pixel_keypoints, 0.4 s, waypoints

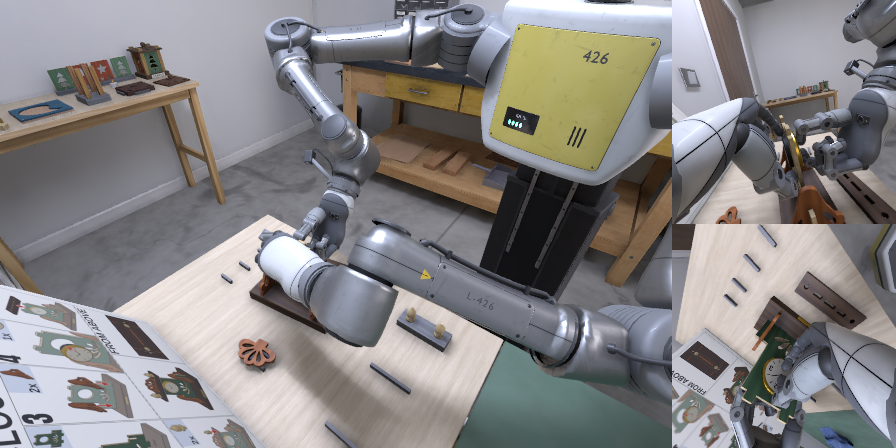R -72 58 615, -50 57 -65, 2 76 65, 1, tips 18 36 119, 20 61 119, 7 47 78, -11 44 69. L -82 64 600, -14 22 97, 80 60 -2, 40, tips 13 -12 129, 17 -90 130, 7 -47 80, -11 -44 71. Base. Camera 539, -2 -79 -61

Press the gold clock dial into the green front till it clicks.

R497483518465528517466546525t499495503i498508505m500500501r500500500 L450546485462573489438545489t500501501i505504501m500500500r500500500 B500500500
